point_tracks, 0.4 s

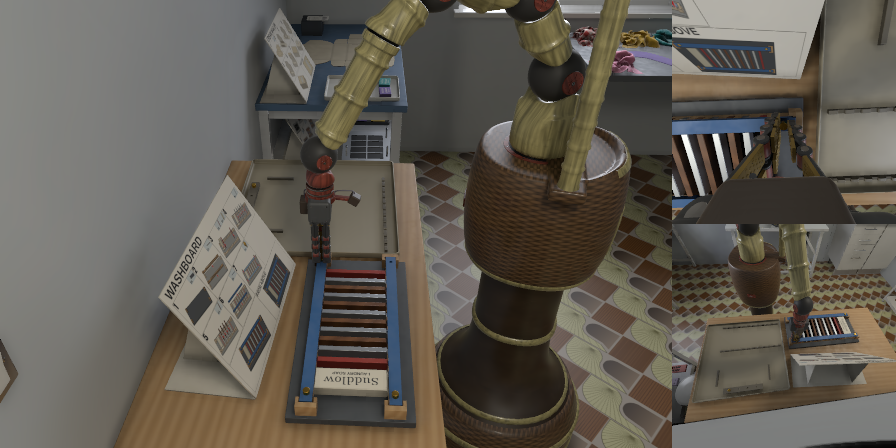R -35 72 1399, 1 81 59, 5 -59 81, 11. Base. Camera 950, -1 -81 -59
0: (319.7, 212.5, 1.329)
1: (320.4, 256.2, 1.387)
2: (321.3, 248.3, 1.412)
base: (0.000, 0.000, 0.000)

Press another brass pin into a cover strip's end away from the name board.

0: (319.9, 212.7, 1.329)
1: (320.8, 258.2, 1.381)
2: (322.2, 246.4, 1.418)
